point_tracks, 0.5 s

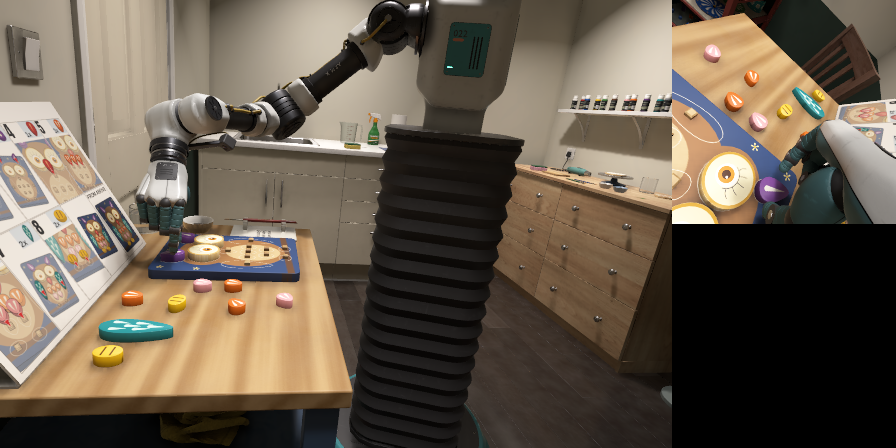R -282 30 698, -10 96 28, 26 29 -92, 21, tips 15 22 125, 15 71 126, 7 44 67, -10 40 59, -22 40 53. Base. Camera 305, 9 -95 -28
0: (173.1, 172.6, 0.665)
1: (175.5, 236.5, 0.717)
2: (172.9, 244.3, 0.679)
3: (0.015, 0.022, 0.125)
4: (0.015, 0.071, 0.126)
5: (0.007, 0.044, 0.067)
6: (-0.010, 0.040, 0.059)
7: (-0.022, 0.040, 0.053)
base: (0.000, 0.000, 0.000)

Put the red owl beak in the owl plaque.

0: (173.3, 164.7, 0.661)
1: (175.8, 229.6, 0.713)
2: (173.2, 236.9, 0.676)
5: (0.006, 0.043, 0.074)
6: (-0.010, 0.041, 0.065)
7: (-0.021, 0.039, 0.060)
